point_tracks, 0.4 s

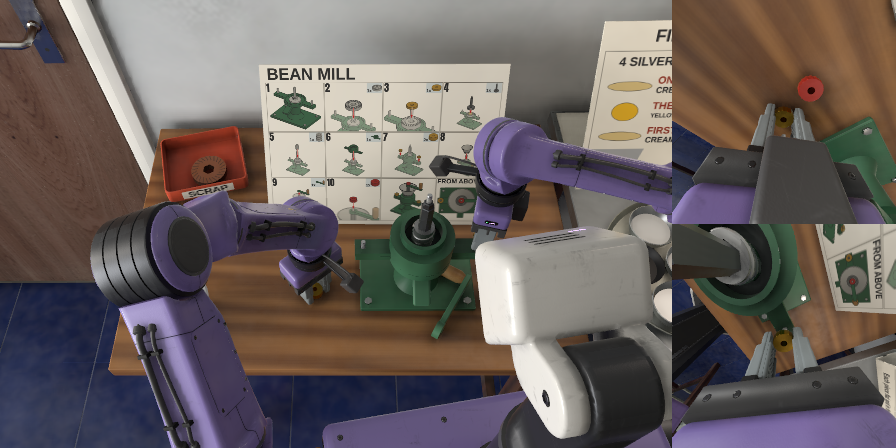R 234 18 966, 3 54 84, 27 -81 52, 27. L -37 115 1072, 3 54 84, 77 -55 32, 26. Base. Camera 979, -3 -54 -84
0: (496.7, 189.7, 0.865)
1: (480.0, 246.4, 0.954)
2: (484.2, 222.3, 0.978)
10: (309.3, 254.7, 0.971)
11: (324.0, 280.7, 1.080)
12: (303.4, 296.0, 1.065)
base: (0.000, 0.000, 0.000)

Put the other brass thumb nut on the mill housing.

0: (496.7, 189.3, 0.865)
1: (481.3, 239.1, 0.961)
2: (483.1, 228.7, 0.971)
10: (310.0, 237.3, 0.929)
11: (319.1, 270.5, 1.033)
12: (310.1, 277.5, 1.027)
